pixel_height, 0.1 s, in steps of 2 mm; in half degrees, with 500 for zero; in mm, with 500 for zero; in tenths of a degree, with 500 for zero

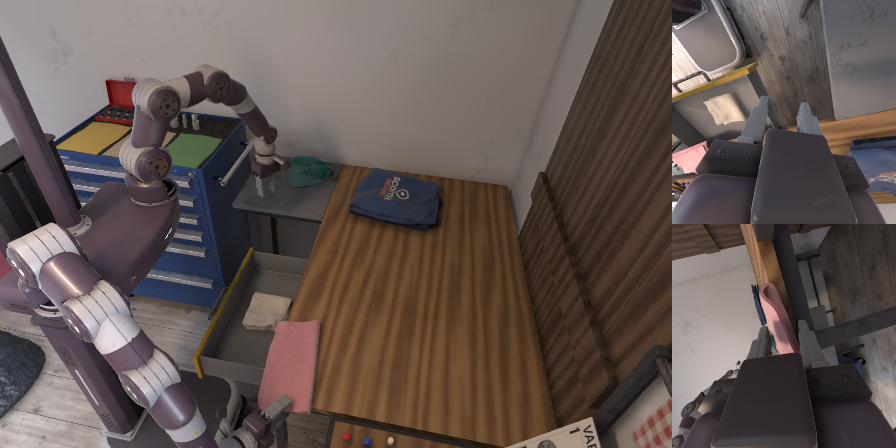R -100 1063 544, 61 25 76, -16 97 -19, 40. L -222 894 1271, -4 100 -4, 66 6 75, 43. Base. Camera 1865, 2 64 77, 100 -3 0

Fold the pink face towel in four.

R284406401500500500500 B500500500
